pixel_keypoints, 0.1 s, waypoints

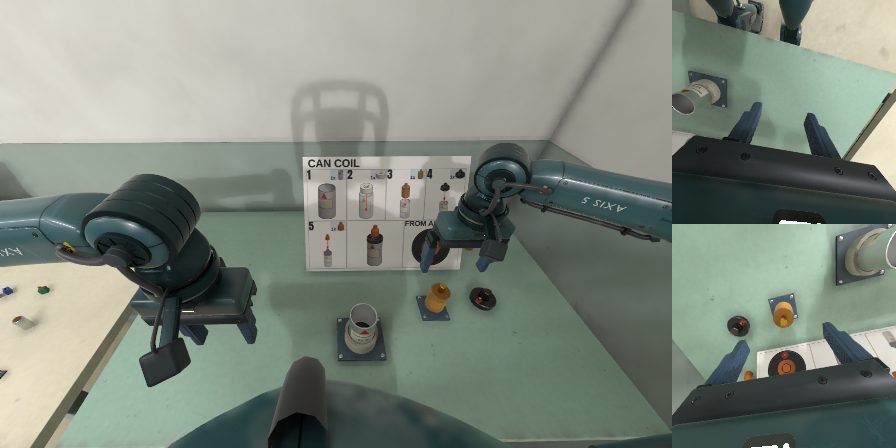R 231 81 479, 0 75 67, -100 1 -1, 103. L -154 153 340, 0 75 66, -100 2 -1, 60. Base. Camera 1343, 0 -75 -67

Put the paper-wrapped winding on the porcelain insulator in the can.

R637497520636565515591565516 B500500500
